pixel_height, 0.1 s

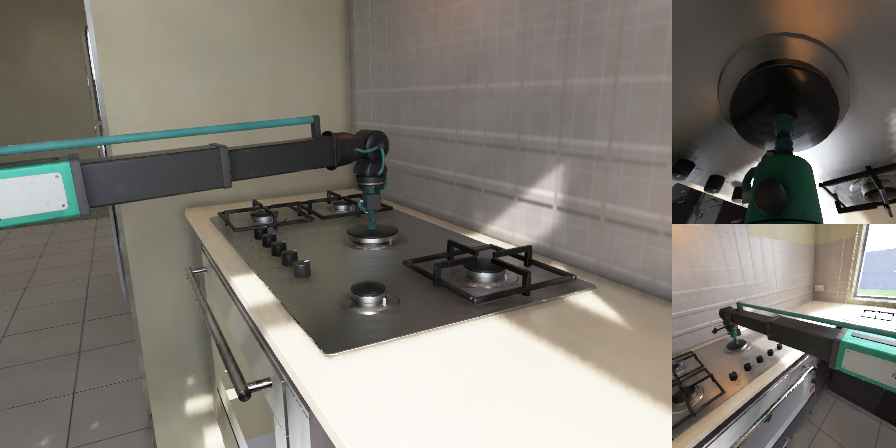R 72 307 1110, 0 100 0, 100 0 7, 40. Camera 336, -1 25 97, 100 4 0

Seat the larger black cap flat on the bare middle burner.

R371227032501500499500
